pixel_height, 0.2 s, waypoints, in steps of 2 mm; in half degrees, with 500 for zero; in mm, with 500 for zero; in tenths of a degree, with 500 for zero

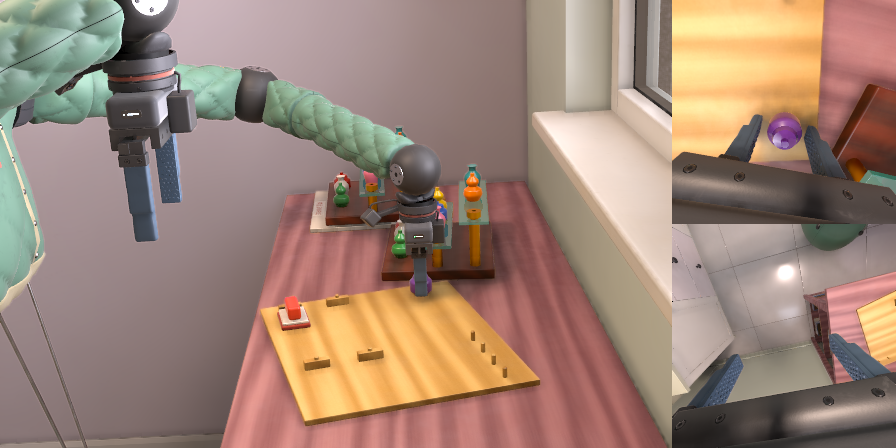R -194 283 944, 0 100 0, 4 0 100, 110. L 103 671 1670, 0 100 0, 6 0 100, 54. Base. Camera 1463, -2 31 95, 100 7 0

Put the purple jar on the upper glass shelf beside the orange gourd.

R158207590500500500500 L420281396500500500481 B500500499
